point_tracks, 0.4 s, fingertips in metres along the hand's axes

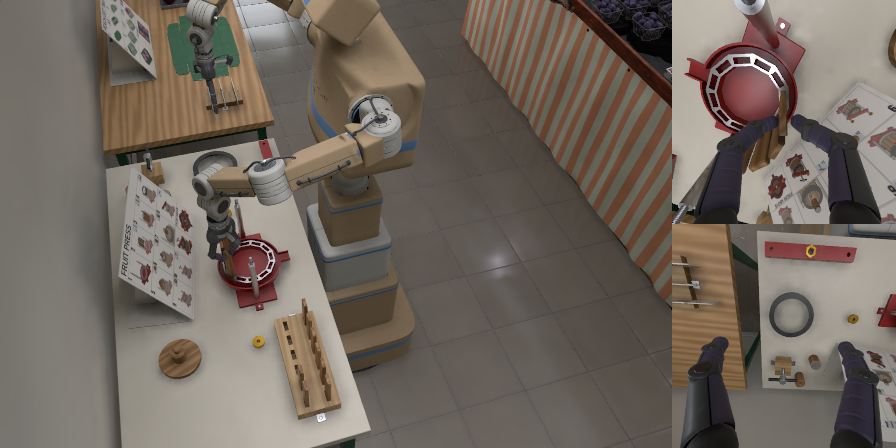R -414 -429 1938, -1 64 77, 29 74 -61, 126, tips 0 -74 146, 0 74 147. L -324 90 1715, 0 64 77, -69 56 -46, 13, tips 0 16 146, 0 -14 147. Base. Camera 1537, 1 -64 -77
0: (205.4, 64.5, 1.846)
1: (207.8, 82.0, 1.983)
2: (214.9, 108.4, 1.894)
3 thumb: (0.000, -0.074, 0.146)
4 index: (0.000, 0.074, 0.147)
10: (219.4, 227.8, 1.622)
11: (221.2, 256.6, 1.707)
12: (230.0, 250.0, 1.722)
13 thumb: (0.000, 0.016, 0.146)
14 index: (0.000, -0.014, 0.147)
base: (0.000, 0.000, 0.000)

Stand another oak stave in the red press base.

10: (218.6, 227.4, 1.571)
11: (218.8, 258.1, 1.653)
12: (231.1, 249.5, 1.673)
13 thumb: (0.000, 0.022, 0.146)
14 index: (0.000, -0.020, 0.147)
